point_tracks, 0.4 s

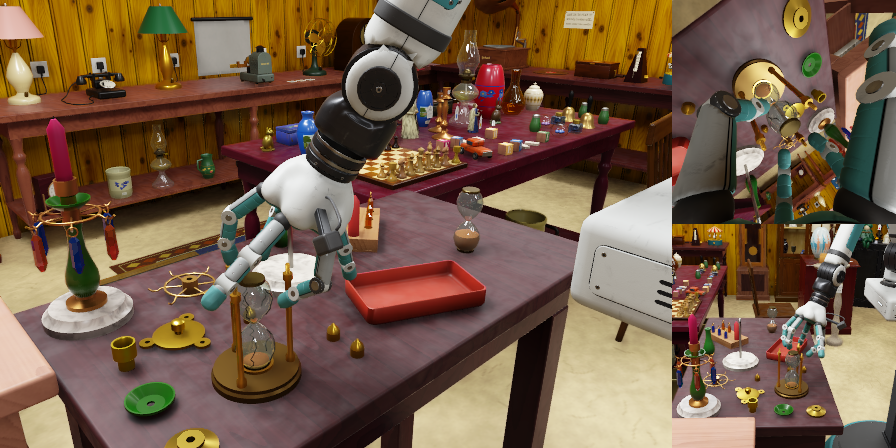R -80 55 641, -49 77 41, -63 -64 44, 65, tips 0 -40 146, 113 -36 129, 24 33 146, -24 33 146, -113 -36 129. Camera 433, 0 -93 -37
0: (314.8, 188.1, 0.591)
1: (287.0, 296.7, 0.622)
2: (244.3, 246.5, 0.659)
3: (0.000, -0.040, 0.146)
4: (0.113, -0.036, 0.129)
5: (0.024, 0.033, 0.146)
6: (-0.024, 0.033, 0.146)
7: (-0.113, -0.036, 0.129)

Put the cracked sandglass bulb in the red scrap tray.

0: (301.0, 213.8, 0.605)
1: (274.3, 318.5, 0.636)
2: (233.3, 268.1, 0.673)
7: (-0.114, -0.037, 0.128)
